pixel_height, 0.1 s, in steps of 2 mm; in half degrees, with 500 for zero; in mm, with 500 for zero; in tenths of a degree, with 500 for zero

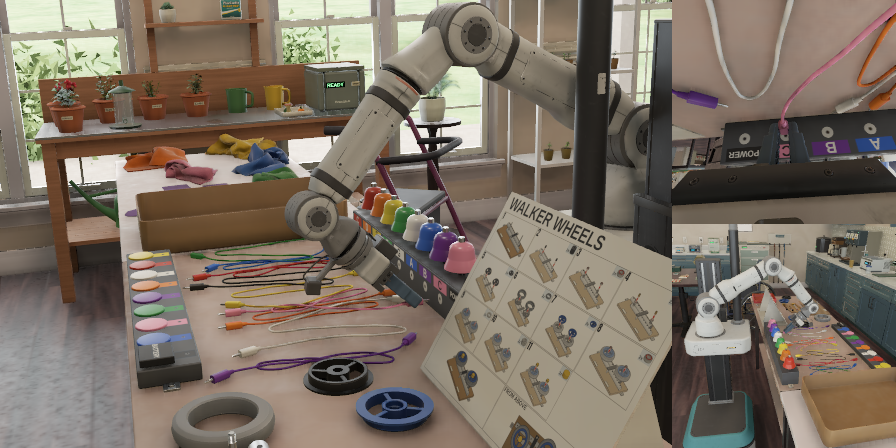R 103 461 1253, 69 70 19, -26 0 96, 11. Base. Camera 1302, -1 26 97, 100 4 0

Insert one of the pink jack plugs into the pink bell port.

R413295421500500500489 B500500500
